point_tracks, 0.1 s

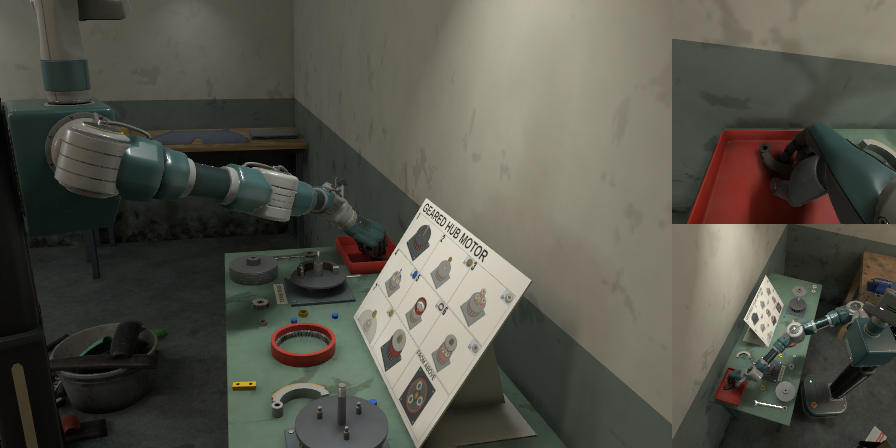R 99 74 1543, 10 70 71, 98 7 -21, 14, tips 15 26 125, 15 68 125, 6 43 74, -10 40 66, -21 39 60. Base. Camera 585, 1 -95 -32
0: (368.9, 219.4, 1.458)
1: (365.2, 249.7, 1.547)
2: (377.6, 250.8, 1.540)
3: (0.015, 0.026, 0.125)
4: (0.015, 0.068, 0.125)
5: (0.006, 0.043, 0.074)
6: (-0.010, 0.040, 0.066)
7: (-0.021, 0.039, 0.060)
base: (0.000, 0.000, 0.000)

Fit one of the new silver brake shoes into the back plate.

0: (369.0, 217.7, 1.456)
1: (365.3, 248.2, 1.545)
2: (377.7, 249.2, 1.538)
4: (0.016, 0.068, 0.125)
5: (0.006, 0.043, 0.073)
